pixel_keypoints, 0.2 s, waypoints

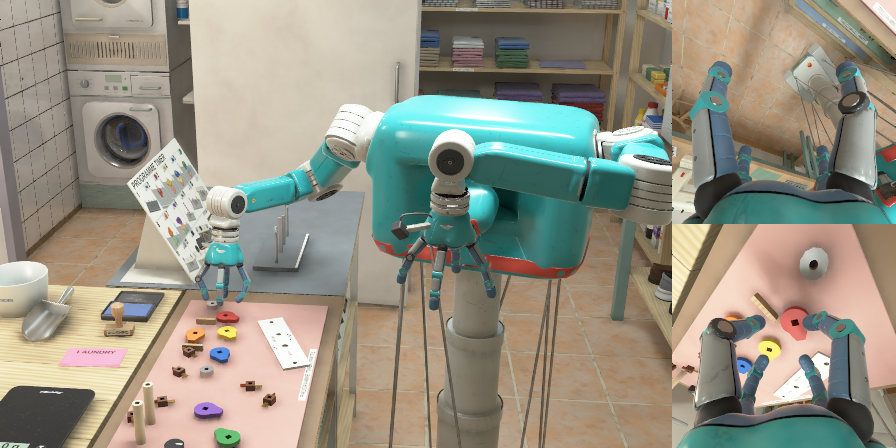R -255 163 1907, -7 98 17, 100 7 1, 57, tips 0 -35 123, 35 0 123, 0 35 123, -35 0 123. L 175 96 1360, 0 93 36, -94 -13 33, 126, tips 0 73 123, 73 0 123, 0 -73 123, -73 0 123. Base. Camera 902, 0 -93 -35

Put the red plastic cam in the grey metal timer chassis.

R387527496369605499406601509t500500500i500500500m500500500r500500500 L612483500 B500500500
